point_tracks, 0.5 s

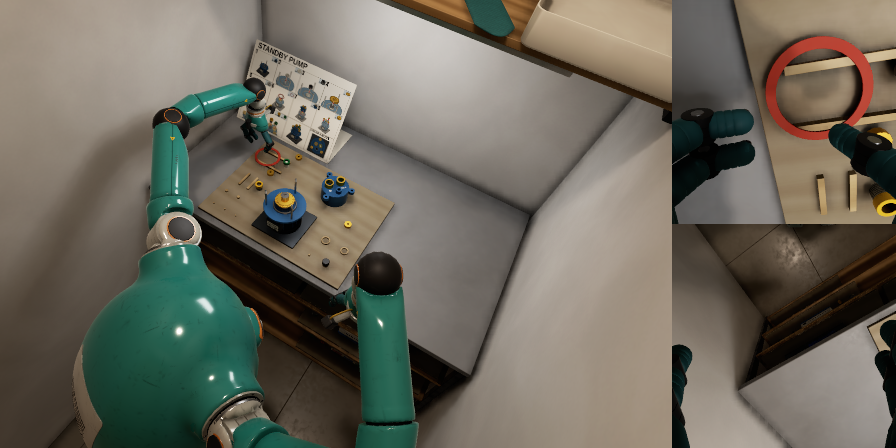R 39 210 822, -11 57 82, -49 -75 45, 126, tips 0 -75 146, 12 74 147, -12 74 147. L -275 -283 1478, -9 57 82, 73 59 -33, 48, tips 0 39 138, 12 -27 131, -12 -26 131. Base. Camera 1145, 11 -57 -82
0: (364.8, 304.6, 0.724)
1: (374.5, 362.3, 0.789)
2: (336.7, 298.6, 0.855)
3: (0.000, -0.075, 0.146)
4: (0.012, 0.074, 0.147)
5: (-0.012, 0.074, 0.147)
10: (255.6, 117.4, 1.380)
11: (264.2, 148.6, 1.467)
12: (251.3, 138.5, 1.490)
13: (0.000, 0.039, 0.138)
14: (0.012, -0.027, 0.131)
15: (-0.012, -0.026, 0.131)
base: (0.000, 0.000, 0.000)

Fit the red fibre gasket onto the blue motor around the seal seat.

0: (364.9, 304.6, 0.724)
1: (374.5, 362.2, 0.789)
2: (336.7, 298.6, 0.855)
10: (252.9, 117.2, 1.383)
11: (260.9, 145.1, 1.479)
12: (249.2, 141.5, 1.484)
13: (0.000, 0.023, 0.129)
14: (0.012, -0.018, 0.131)
15: (-0.012, -0.018, 0.131)
